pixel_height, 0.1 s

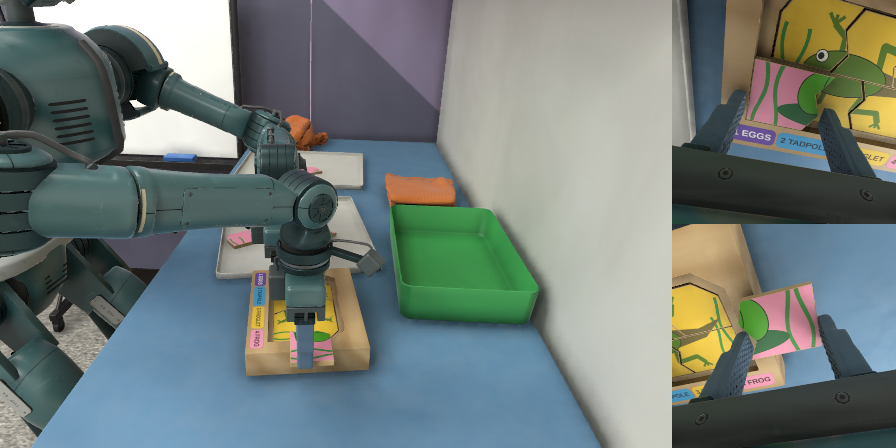R -31 425 542, 0 100 0, 9 0 -100, 60. L -84 443 733, 0 100 1, 11 1 -99, 67. Base. Camera 498, 1 42 91, 100 -3 0

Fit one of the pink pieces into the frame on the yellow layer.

R303339075500500500492 L280276061500500500511 B500500500
